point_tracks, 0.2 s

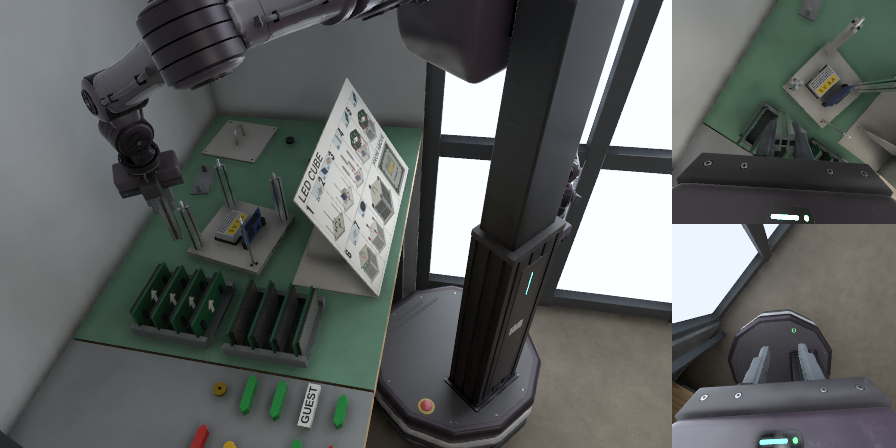R 568 67 1448, 8 69 72, 59 54 -59, 40. L -336 -37 1014, 1 55 84, 95 -27 16, 20. Base. Camera 1724, -8 -69 -72
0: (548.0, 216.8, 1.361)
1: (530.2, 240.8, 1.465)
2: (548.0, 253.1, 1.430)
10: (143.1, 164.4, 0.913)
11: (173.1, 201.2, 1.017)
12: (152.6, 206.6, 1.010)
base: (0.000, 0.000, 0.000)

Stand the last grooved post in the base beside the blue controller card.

0: (548.1, 216.9, 1.361)
1: (530.3, 240.9, 1.465)
2: (548.1, 253.3, 1.430)
10: (164.7, 149.3, 0.895)
11: (191.7, 189.6, 0.996)
12: (181.5, 190.4, 0.997)
